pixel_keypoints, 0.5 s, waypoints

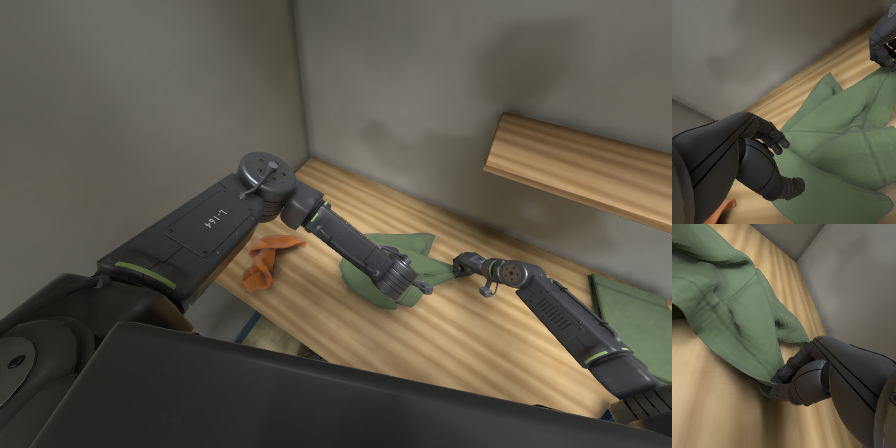R 396 158 731, 0 57 82, -42 -74 52, 0, tips 12 32 106, 19 42 106, 4 46 105, -11 39 102, -24 40 92. L 143 126 631, 0 57 82, -20 81 -56, 40, tips 12 -13 104, 17 -66 105, 3 -65 105, -11 -66 102, -23 -68 92. Base. Head 10 55. Camera 744, 0 -57 -82

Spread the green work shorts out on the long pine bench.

R623529529609559526604552526t504532484i496483491m500492496r500500500l500500500 L545519530536568522539537528t500500500i500500500m500500500l500500500 B483480485 E500500
